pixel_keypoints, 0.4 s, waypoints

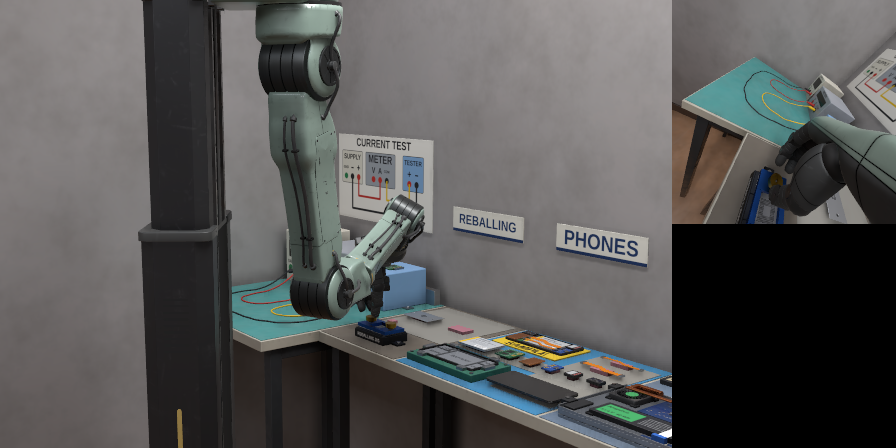R 79 187 2103, -1 98 18, -36 -17 92, 28, tips 19 32 149, 31 80 150, 8 80 150, -14 49 80. Base. Camera 578, -1 -99 -16

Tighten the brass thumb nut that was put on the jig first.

R534549501542629503526622498t501499500i500500500m500500500r500501500 B500500500
